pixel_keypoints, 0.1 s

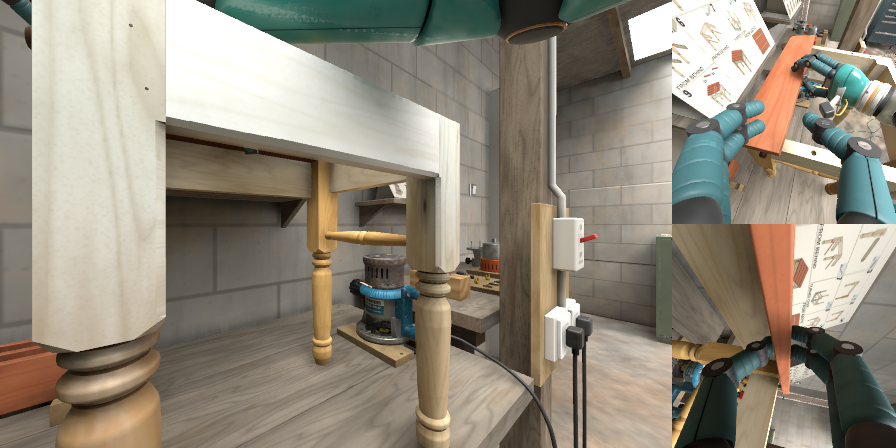R -151 -162 452, -12 18 98, -14 -98 16, 10, tips 0 -15 145, 12 12 146, -12 12 146. L -303 -234 331, 57 47 68, 77 0 -64, 40, tips 0 29 145, 12 -29 147, -12 -28 146. Base. Head -4 0. Camera 1006, 0 -100 0

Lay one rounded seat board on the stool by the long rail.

R399300505418377505417363502t500527486i500476488m500477488 L140106502280222497271255505t500500500i500500500m500500500 E500500
